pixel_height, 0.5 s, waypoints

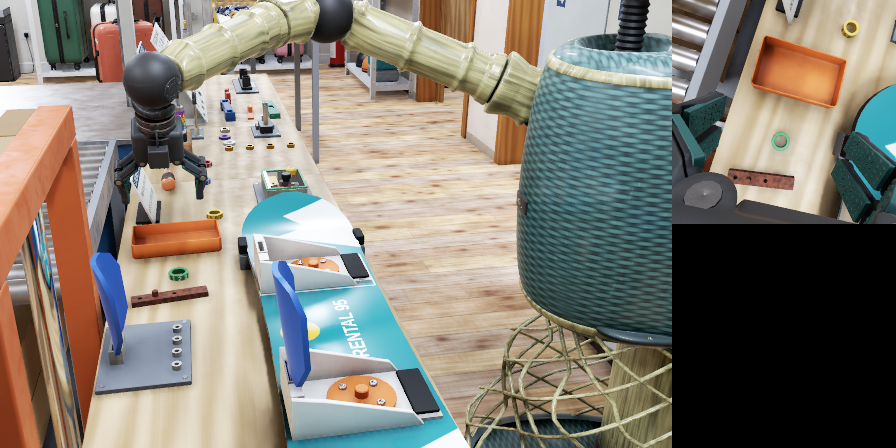R -301 444 1176, -9 93 36, 98 1 22, 112. Base. Camera 600, 0 39 92, 100 0 0

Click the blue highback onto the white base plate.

R162219151508427504500 B500500500
